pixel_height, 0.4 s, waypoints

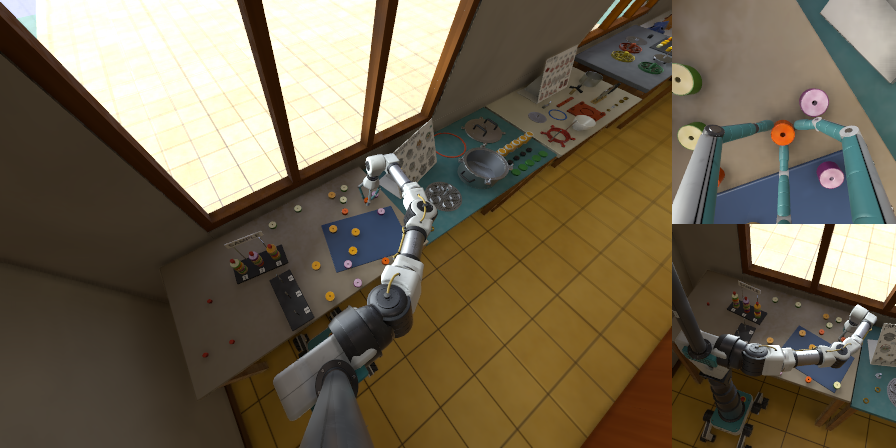R 179 1077 741, 0 100 0, 82 0 -57, 36, tips 0 -25 199, 21 12 199, -21 12 199. Base. Camera 1093, 0 88 48, 100 0 0

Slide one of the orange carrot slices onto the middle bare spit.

R367199016500500500480t500508498i490494497m510494497
